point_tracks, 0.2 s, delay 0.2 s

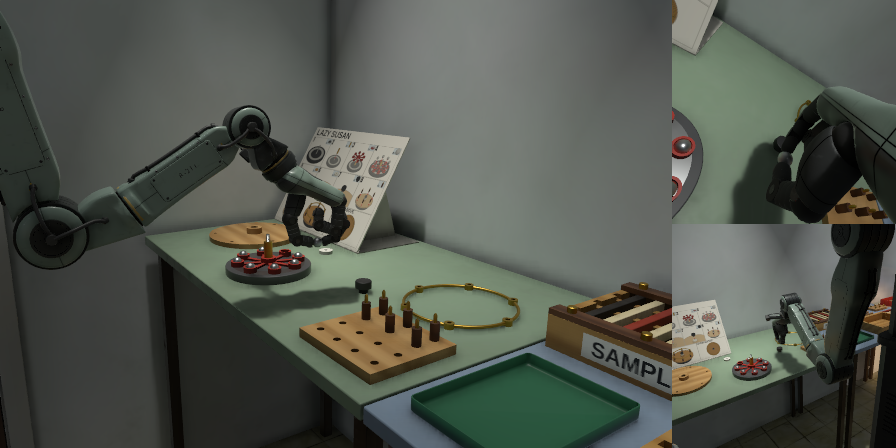R -31 44 1065, 4 97 23, 96 -10 28, 6, tips 23 37 128, 24 70 131, 8 54 76, -13 51 68. Base. Camera 380, 1 -97 -23
0: (315.7, 183.1, 1.037)
1: (311.8, 247.5, 1.061)
2: (325.0, 246.0, 1.068)
3: (0.023, 0.037, 0.128)
4: (0.024, 0.070, 0.131)
5: (0.008, 0.054, 0.076)
6: (-0.013, 0.051, 0.068)
base: (0.000, 0.000, 0.000)

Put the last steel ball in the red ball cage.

0: (298.1, 172.6, 1.127)
1: (296.0, 232.0, 1.153)
2: (305.1, 230.6, 1.161)
3: (0.023, 0.041, 0.127)
4: (0.025, 0.066, 0.128)
6: (-0.013, 0.050, 0.069)
